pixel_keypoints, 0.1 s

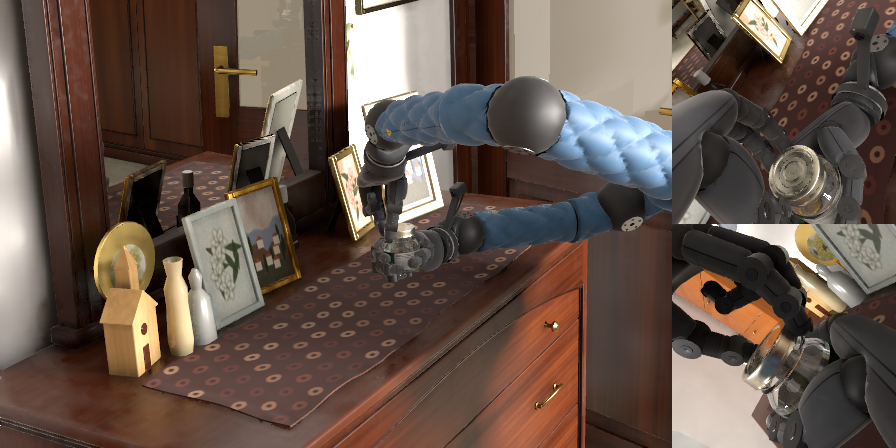R 101 59 1733, -6 26 -96, -99 9 8, 15, tips 14 30 120, 26 70 124, 6 53 119, -14 43 56. L 91 8 1757, 13 94 32, 26 28 -93, 30, tips 3 -26 121, 26 -77 125, 6 -69 123, -14 -43 56. Camera 688, -5 -95 -30

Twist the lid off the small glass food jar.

R562524501569554501557556500t509543478i499491499m500486493r500500500 L549396500563513499553498501t502502500i500498500m500500500r500500500
